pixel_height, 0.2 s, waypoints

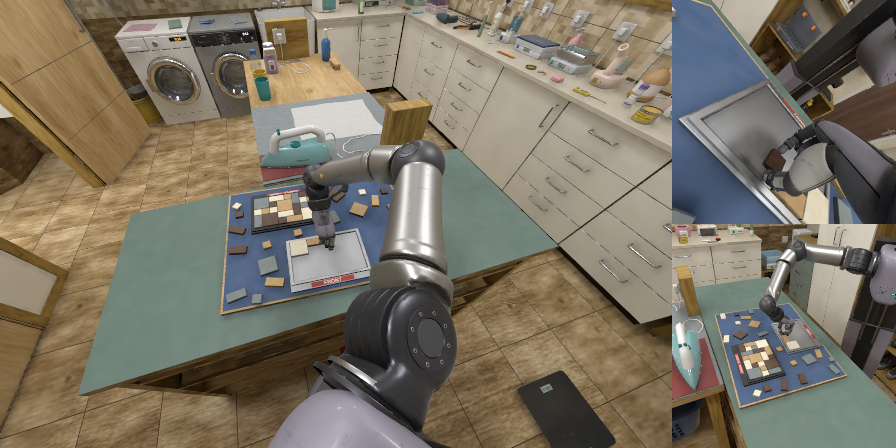R -22 601 397, 0 100 0, 22 0 -98, 17, tips 12 20 104, 12 60 105, 5 37 53, -8 36 47. Base. Head -57 52. Camera 634, 0 79 61, 100 0 0

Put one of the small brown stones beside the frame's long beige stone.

R328241033500500500502t500498500i500501500m500500505r500498505 B500500500
